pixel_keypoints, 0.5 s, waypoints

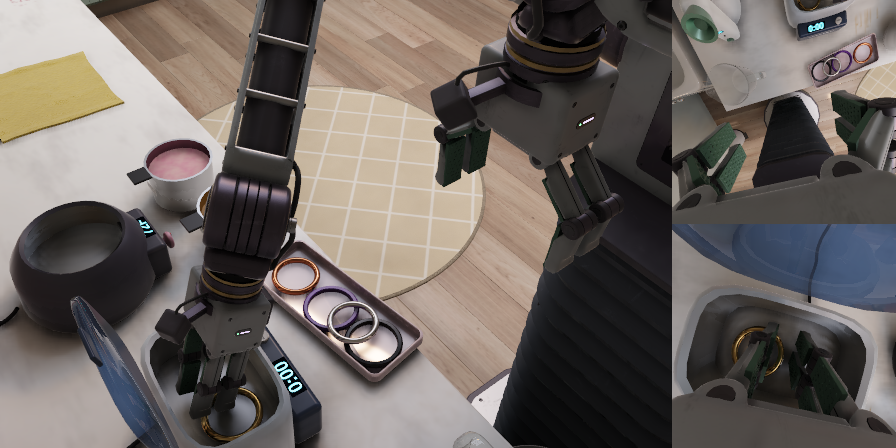R -145 184 771, -26 83 49, -54 -55 64, 26. L 147 -10 575, 0 71 70, -58 -57 58, 112. Camera 755, 0 -71 -70

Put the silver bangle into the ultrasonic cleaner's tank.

R391567453381722455363679457 L704300500620420500735552500
